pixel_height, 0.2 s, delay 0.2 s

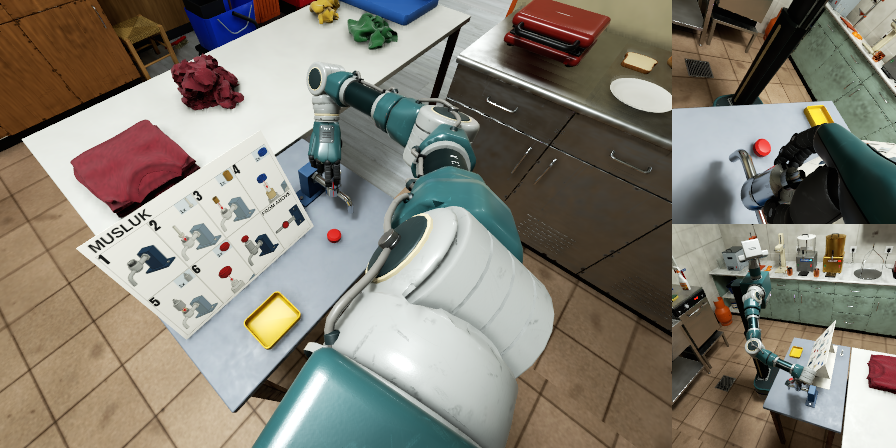R -8 582 525, 0 100 0, -3 0 -100, 34, tips 15 22 124, 24 70 125, 6 70 125, -10 43 56, -22 42 51. Base. Head -57 57. Camera 728, 0 84 54, 100 0 0

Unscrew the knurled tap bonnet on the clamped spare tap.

R333174145500512499487t500500500m500500500r500499500l501499501 B500500500 E500500
